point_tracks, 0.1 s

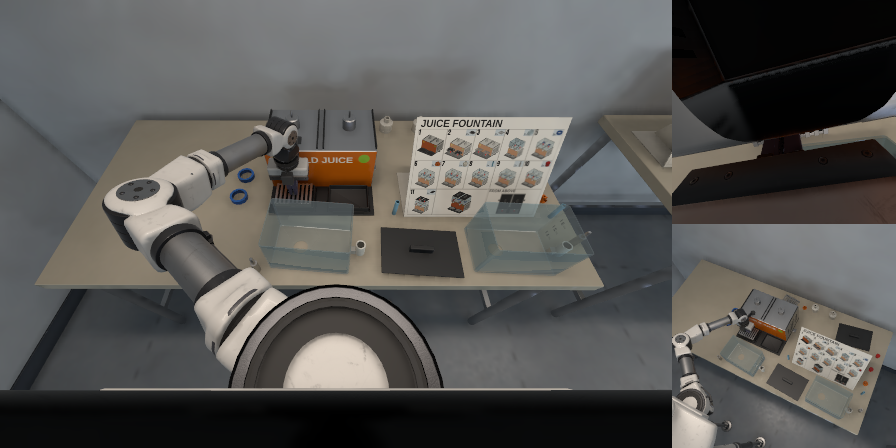R -136 -108 850, 0 52 85, 100 1 0, 3. Base. Head 0 58. Camera 726, 0 -53 -85
0: (286.6, 162.1, 0.748)
1: (288.7, 189.1, 0.850)
2: (296.0, 189.2, 0.850)
base: (0.000, 0.000, 0.000)
head: (0.000, 1.011)

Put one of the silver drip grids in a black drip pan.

0: (287.1, 164.5, 0.756)
1: (289.6, 190.9, 0.858)
2: (295.8, 191.0, 0.858)
head: (0.000, 1.010)
